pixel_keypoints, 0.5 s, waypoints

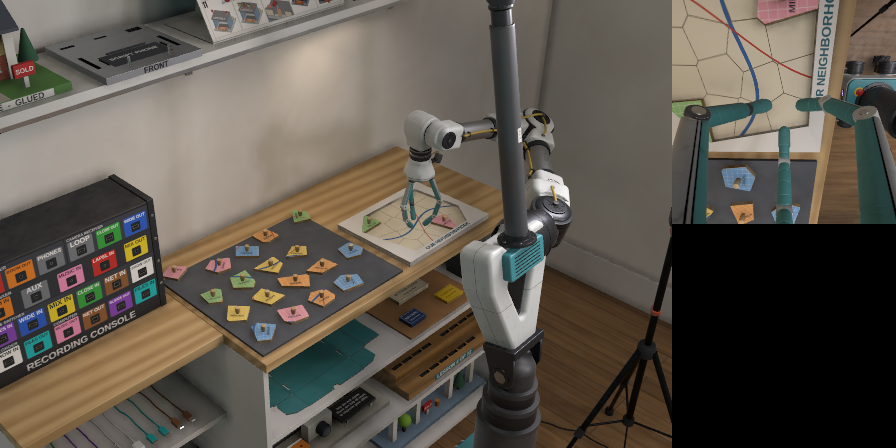R 227 -9 2384, 0 85 53, 27 51 -81, 33, tips 0 -23 200, 20 11 199, -20 12 200. Base. Camera 1332, 0 -85 -53

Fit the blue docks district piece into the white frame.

R527486439523534443530553439t500501500i499500501m500500500 B500500500
